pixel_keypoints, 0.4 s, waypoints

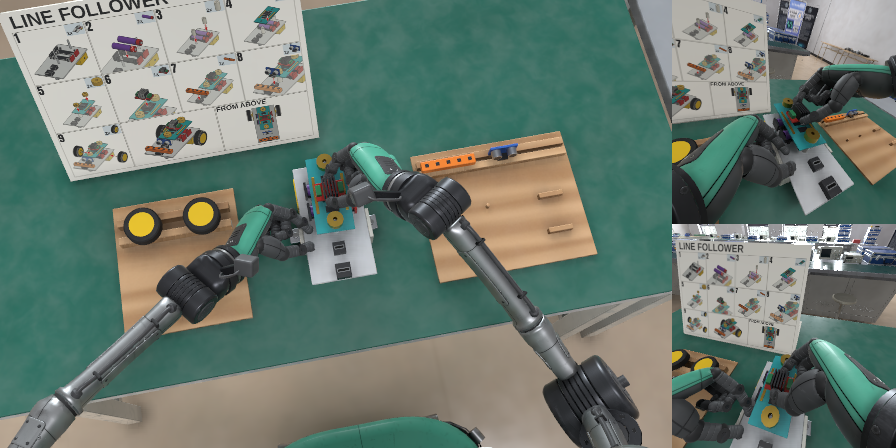R -6 -54 1088, -56 33 76, -13 -94 31, 13, tips 18 26 124, 16 65 125, 7 45 63, -10 43 56, -22 42 51. L -46 20 1106, 75 16 64, 6 95 -30, 4, tips 16 -33 125, 16 -60 125, 6 -44 74, -10 -40 66, -21 -39 59. Base. Camera 1136, 0 -30 -95

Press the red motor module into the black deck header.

R543387486496456486493421488t500497500i501503500m500500500r500499500l500500500 L404503508469536507469506509t492507501i499498500m500500500r500500501l500500500 B500500500
